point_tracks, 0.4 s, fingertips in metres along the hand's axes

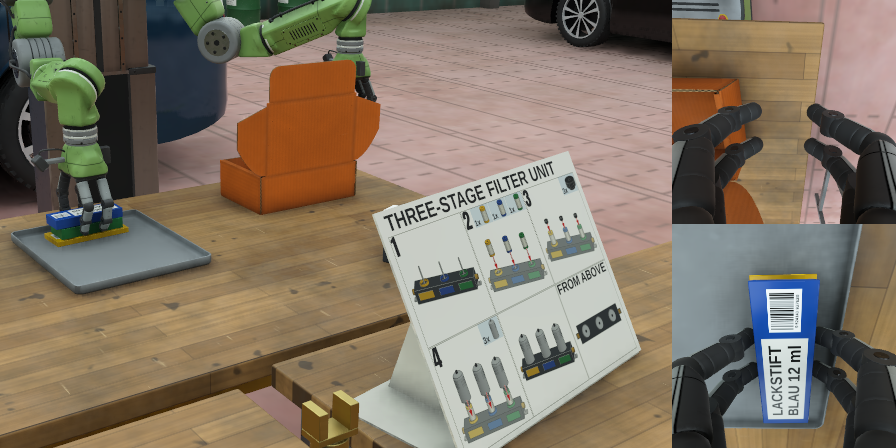R -460 -6 1689, -3 94 33, -65 -27 71, 48, tips 19 -31 146, 18 32 146, -18 32 147, -18 -32 146. L 28 -241 2086, -2 95 32, 80 -18 57, 40, tips 19 28 147, 18 -28 147, -18 -28 146, -18 29 146. Base. Camera 602, 3 -94 -33
0: (81.0, 156.9, 1.649)
1: (93.4, 224.9, 1.665)
2: (76.8, 214.9, 1.713)
3 thumb: (0.019, -0.031, 0.146)
4 index: (0.018, 0.032, 0.146)
5 middle: (-0.018, 0.032, 0.147)
6 ring: (-0.018, -0.032, 0.146)
10: (348.5, 64.3, 2.047)
11: (357.7, 115.7, 2.103)
12: (336.6, 118.7, 2.069)
13 thumb: (0.019, 0.028, 0.147)
14 index: (0.018, -0.028, 0.147)
15 middle: (-0.018, -0.028, 0.146)
16 ring: (-0.018, 0.029, 0.146)
base: (0.000, 0.000, 0.000)

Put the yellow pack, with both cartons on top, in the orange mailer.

0: (81.0, 156.8, 1.649)
1: (95.5, 226.1, 1.659)
2: (74.9, 213.7, 1.719)
3 thumb: (0.019, -0.040, 0.146)
4 index: (0.018, 0.040, 0.146)
5 middle: (-0.018, 0.041, 0.147)
6 ring: (-0.018, -0.040, 0.146)
10: (348.6, 64.4, 2.047)
11: (357.8, 115.8, 2.103)
12: (336.8, 118.8, 2.068)
